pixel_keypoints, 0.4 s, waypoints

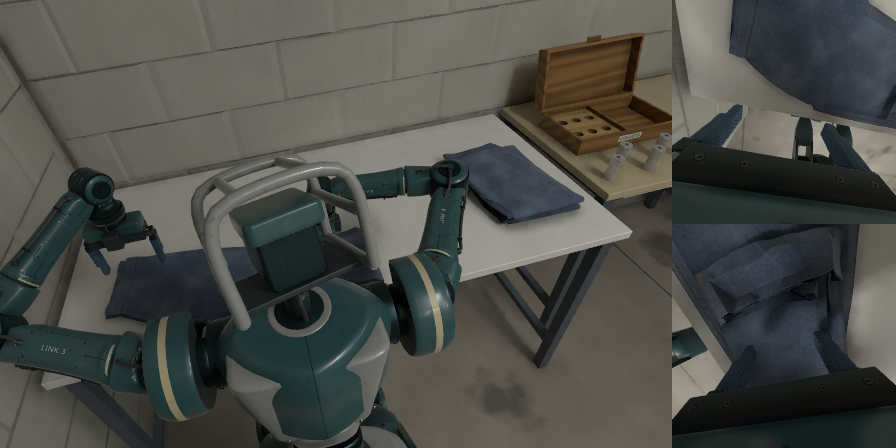R -28 73 1128, 6 73 68, -19 -66 73, 80. L -452 86 921, 8 76 64, 97 -21 14, 110. Base. Camera 1673, -7 -74 -67

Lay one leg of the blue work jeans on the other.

R486496510494563510487526509 L276495500 B500500500
